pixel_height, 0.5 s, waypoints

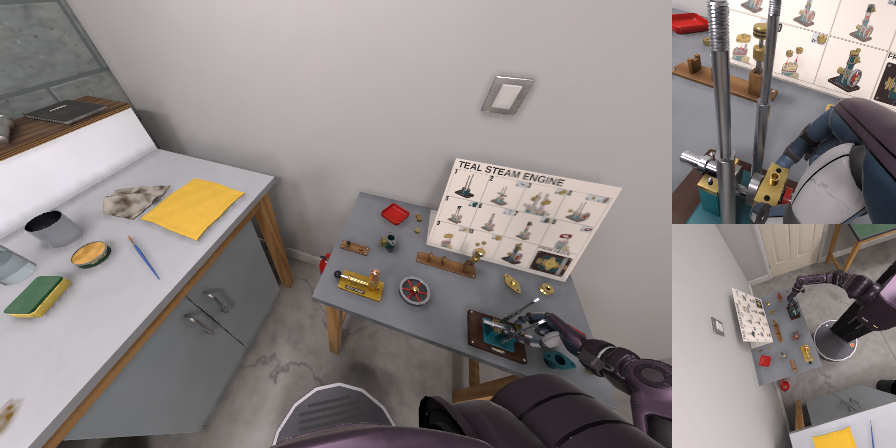R 446 576 168, -48 86 19, 35 -1 94, 17, tips 14 17 104, 13 57 105, 5 37 53, -9 36 47, -18 35 43. Base. Camera 651, 0 75 66, 100 0 0

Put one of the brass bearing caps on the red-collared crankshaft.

R520329074500500500507t500495500i500505500m500500501r500500500l500499500 B500500500
